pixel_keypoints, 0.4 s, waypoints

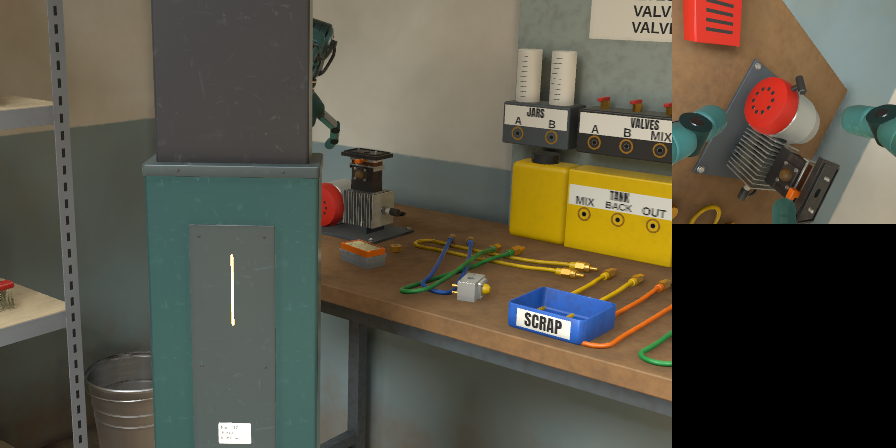R -66 -159 1883, 5 54 84, 51 -74 44, 86, tips 0 -52 152, 44 26 152, -44 26 152. Base. Camera 505, 1 -97 -24

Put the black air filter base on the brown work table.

R475317515487408508487344517t500500500i500500500m500500500 B500500500
